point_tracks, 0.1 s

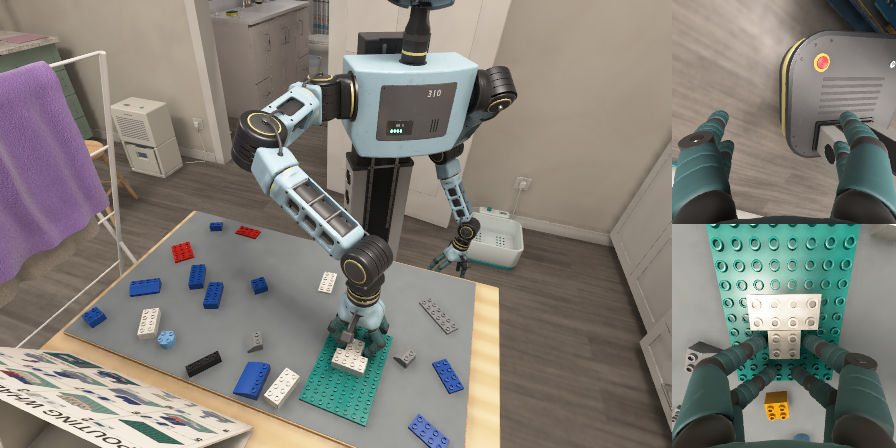R 45 234 737, -3 78 62, -93 -25 27, 38, tips 19 -26 130, 19 28 131, -19 15 128, -19 -16 128. L 434 190 1433, -20 79 59, -96 -3 -28, 112, tips 19 66 131, 19 -66 131, -19 -66 131, -19 66 131. Base. Camera 1499, 3 -78 -62
0: (361.6, 299.5, 0.663)
1: (371.0, 342.9, 0.729)
2: (343.9, 333.4, 0.745)
3: (0.019, -0.026, 0.130)
4: (0.019, 0.028, 0.131)
5: (-0.019, 0.015, 0.128)
6: (-0.019, -0.016, 0.128)
10: (457.0, 248.4, 1.363)
11: (430.3, 271.2, 1.414)
12: (459.4, 271.0, 1.451)
13: (0.019, 0.066, 0.131)
14: (0.019, -0.066, 0.131)
15: (-0.019, -0.066, 0.131)
16: (-0.019, 0.066, 0.131)
base: (0.000, 0.000, 0.000)

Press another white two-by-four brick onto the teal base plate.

0: (362.5, 291.8, 0.650)
1: (371.6, 336.6, 0.716)
2: (344.9, 327.4, 0.732)
3: (0.019, -0.026, 0.131)
4: (0.019, 0.026, 0.131)
5: (-0.019, 0.025, 0.131)
6: (-0.019, -0.026, 0.131)
10: (457.1, 248.4, 1.363)
11: (430.3, 271.2, 1.415)
12: (459.4, 271.0, 1.452)
